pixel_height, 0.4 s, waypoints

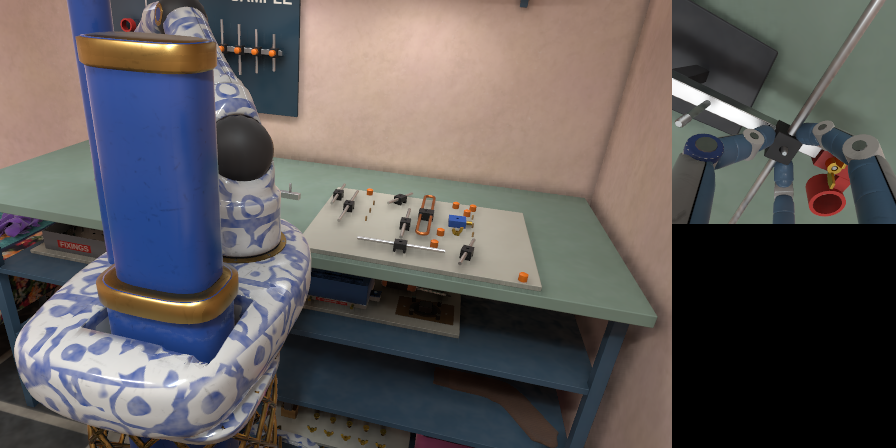R -501 407 1243, -2 100 -2, -94 -1 33, 25, tips 0 -17 145, 17 10 147, -21 12 146. Base. Camera 500, 2 41 91, 100 -6 0

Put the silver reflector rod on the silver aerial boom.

R139161087500500500485t500509496i480494490m519492491 B500500500
